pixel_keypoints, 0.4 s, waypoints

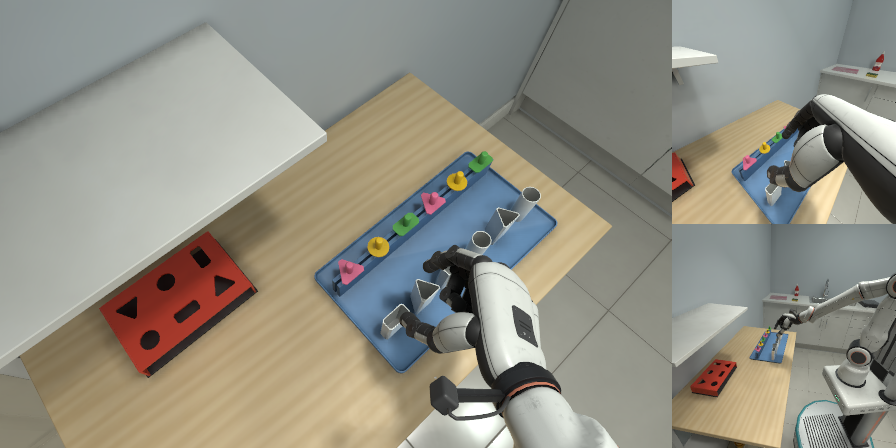R 124 98 608, -44 5 90, 43 -87 26, 40, tips 21 24 177, 21 109 178, 9 62 105, -14 57 94, -30 56 85. Base. Camera 839, -2 -46 -89

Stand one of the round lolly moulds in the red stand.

R668592564596580563627541557t500500500i500500500m500500500r500500500l500500500 B500500500
